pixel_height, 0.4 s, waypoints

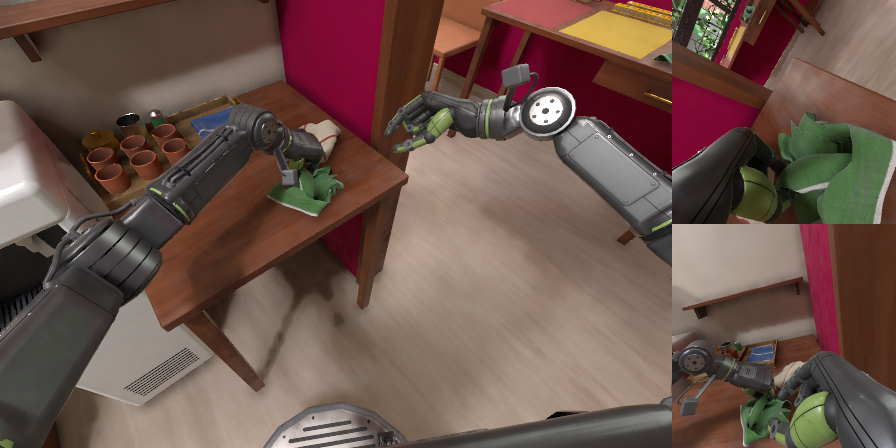R 105 347 459, -79 59 -16, -31 -17 94, 11, tips 15 28 124, 15 65 126, 7 44 74, -10 40 66, -22 39 60. L -76 511 550, -17 95 26, -85 -1 -52, 0, tips 16 -37 124, 18 -52 125, 7 -45 63, -10 -42 56, -22 -42 51. Base. Head -8 52. Camera 535, 0 79 61, 100 0 0

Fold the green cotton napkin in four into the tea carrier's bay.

R395138189500500500501t500500500i500500500m500500500r500500500l500500500 L302161063498496498500t500488496i501510496m500500500r500499499l500500500 B500500500 E500500
